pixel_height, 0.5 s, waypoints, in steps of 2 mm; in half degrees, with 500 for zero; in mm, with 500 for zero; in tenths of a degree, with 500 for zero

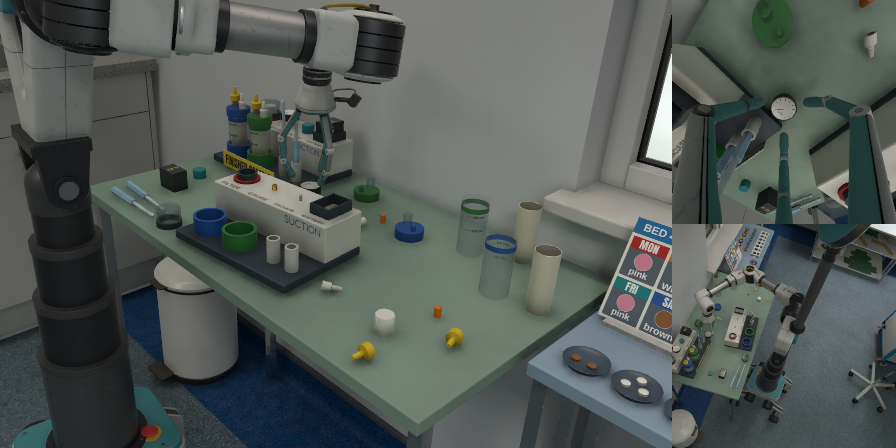R -38 531 1347, -4 100 4, -49 1 -87, 67, tips 0 -40 200, 34 20 199, -35 20 200. Base. Camera 1394, 1 44 90, 100 -3 0

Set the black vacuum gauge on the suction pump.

R310185416500500500499t500501500i500499500m500500500 B500500500
